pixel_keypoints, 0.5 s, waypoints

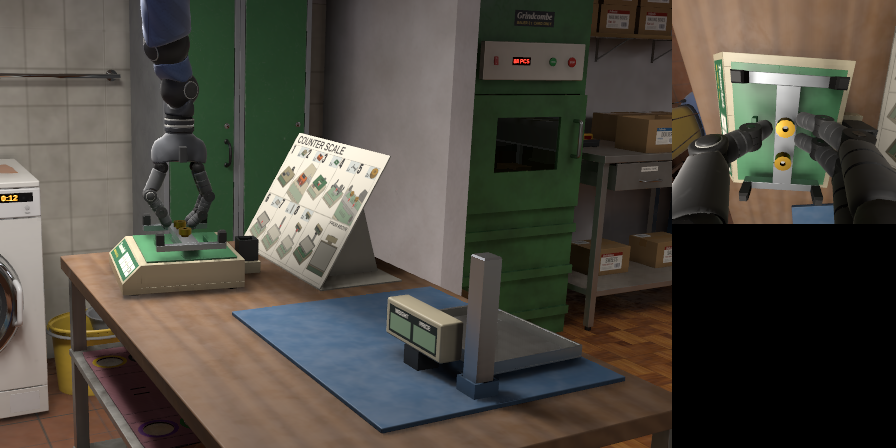R -325 -13 1784, -4 98 21, 94 -3 34, 29, tips 0 -27 177, 15 25 178, -15 25 178. Base. Camera 493, 3 -98 -21

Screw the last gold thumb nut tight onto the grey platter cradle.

R343403500333489502352488498t500506500i500494500m500496500 B500501500
